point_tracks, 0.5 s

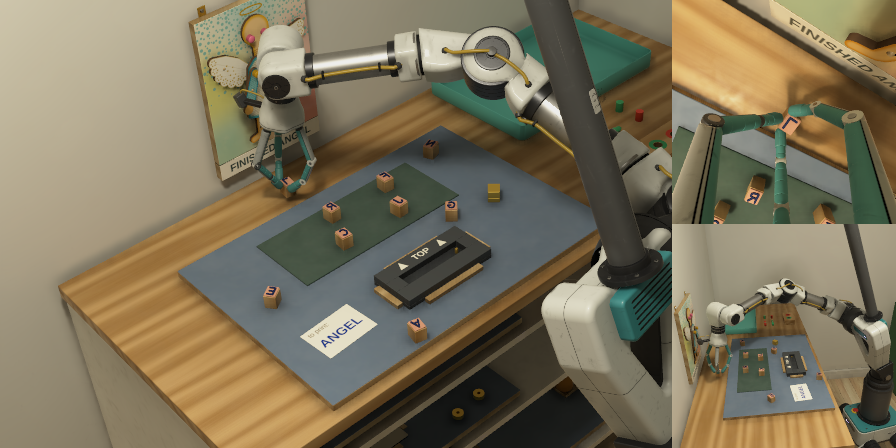R -99 -77 2113, -1 74 67, 79 -40 46, 16, tips 0 -8 195, 17 3 198, -17 4 198. Base. Camera 1279, -9 -78 -62
0: (281.3, 131.5, 2.033)
1: (274.6, 185.8, 2.105)
2: (290.0, 178.5, 2.122)
3: (0.000, -0.008, 0.195)
4: (0.017, 0.003, 0.198)
5: (-0.017, 0.004, 0.198)
base: (0.000, 0.000, 0.000)

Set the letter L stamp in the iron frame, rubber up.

0: (278.9, 115.0, 2.012)
1: (275.3, 169.1, 2.087)
2: (284.5, 164.8, 2.097)
3: (0.000, -0.007, 0.195)
4: (0.001, 0.001, 0.193)
5: (-0.001, 0.001, 0.193)
